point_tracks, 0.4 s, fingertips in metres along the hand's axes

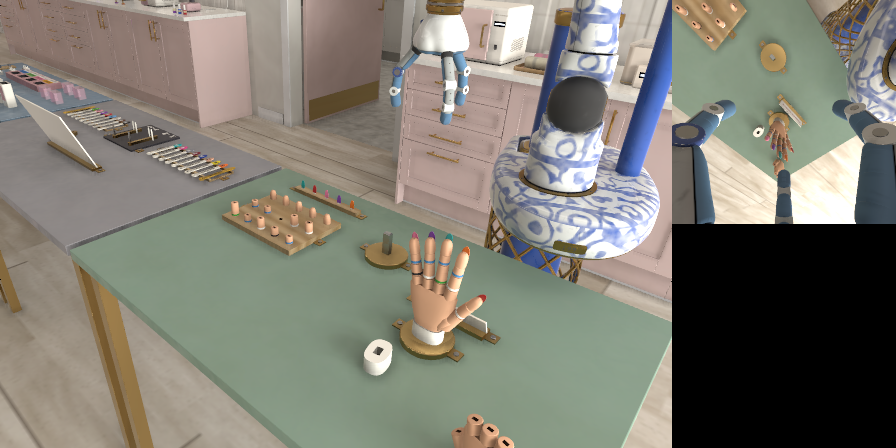R 172 -212 876, -1 87 49, 92 21 -33, 120, tips 0 -68 147, 59 34 147, -59 34 147. Base. Camera 622, 2 -87 -49
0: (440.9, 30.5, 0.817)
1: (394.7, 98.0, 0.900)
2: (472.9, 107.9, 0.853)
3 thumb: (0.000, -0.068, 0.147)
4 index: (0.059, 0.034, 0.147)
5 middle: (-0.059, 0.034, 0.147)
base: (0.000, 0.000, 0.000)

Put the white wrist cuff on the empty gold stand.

0: (427.6, 68.1, 0.762)
1: (387.5, 137.0, 0.842)
2: (453.7, 148.4, 0.800)
3 thumb: (0.000, -0.058, 0.147)
4 index: (0.044, 0.026, 0.147)
5 middle: (-0.044, 0.026, 0.147)
